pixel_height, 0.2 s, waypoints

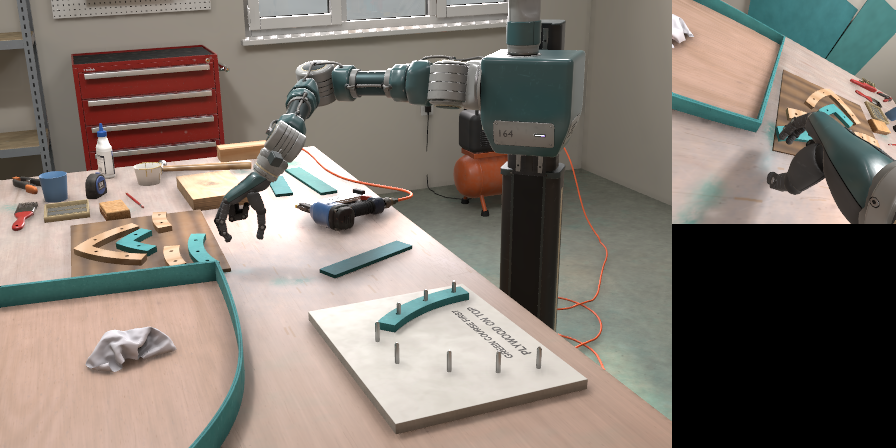R -224 597 1694, 2 99 -15, -100 2 -3, 54, tips 15 12 125, 23 81 125, 7 81 125, -10 40 66, -21 40 59. Base. Camera 684, -1 32 95, 100 4 0

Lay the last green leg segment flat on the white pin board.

R224229086493487502500t500499500i500500500m499500500l499500499 B500500500
